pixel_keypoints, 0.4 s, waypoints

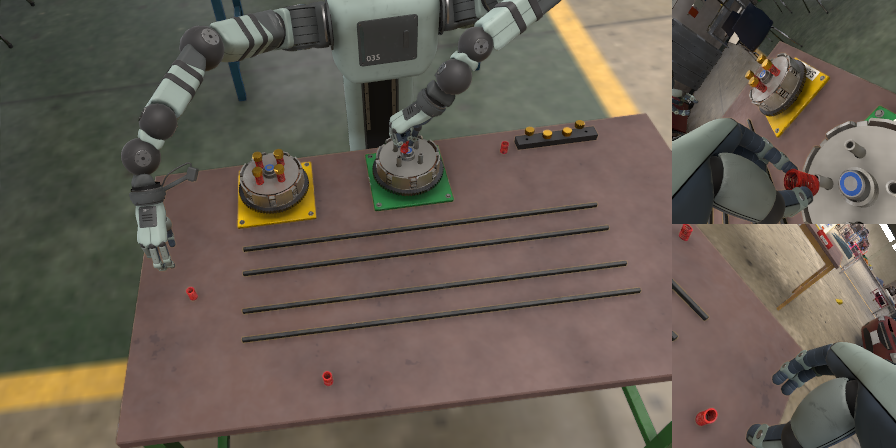R -333 59 1144, 9 62 78, 4 78 -63, 40, tips 13 13 105, 20 65 105, 5 65 105, -9 34 56. L 154 -184 1295, 8 62 78, 99 -14 1, 7, tips 13 -25 104, 14 -50 105, 5 -38 53, -8 -35 48. Base. Camera 1052, -9 -62 -78

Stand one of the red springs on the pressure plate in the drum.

R315485499336523499333560500t500500500i500499500m501500500r500500499 L561324508564385507556386507t503488497i502511496m500501501r500499499 B500500500
